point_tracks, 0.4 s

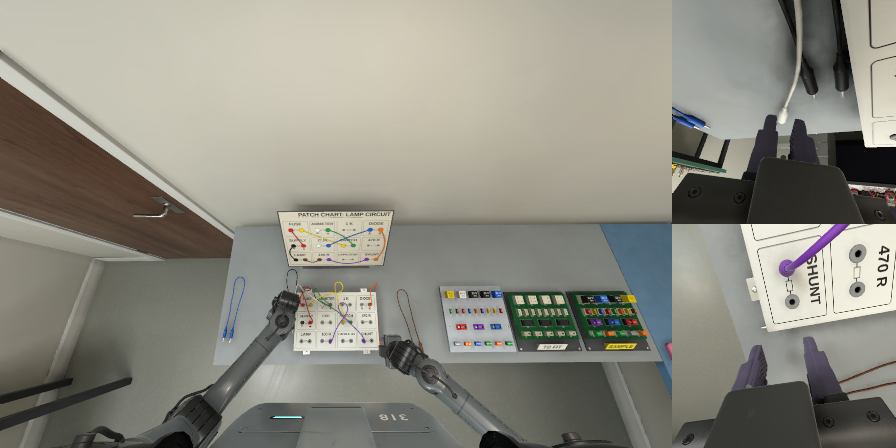R 186 457 834, -5 36 93, -1 -93 36, 41. L -232 416 875, -34 73 60, 81 54 -21, 17. Base. Head 0 69. Camera 1016, 0 -36 -93
0: (394.5, 351.2, 0.722)
1: (385.6, 355.1, 0.823)
2: (384.2, 336.6, 0.845)
10: (281.5, 314.5, 0.804)
11: (279.2, 332.4, 0.871)
12: (272.0, 326.3, 0.879)
base: (0.000, 0.000, 0.000)
head: (-0.001, 1.200)

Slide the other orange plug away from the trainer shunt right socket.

0: (391.1, 348.7, 0.766)
1: (383.1, 352.7, 0.866)
2: (381.8, 335.1, 0.889)
10: (281.5, 314.5, 0.803)
11: (279.1, 332.4, 0.871)
12: (271.9, 326.3, 0.879)
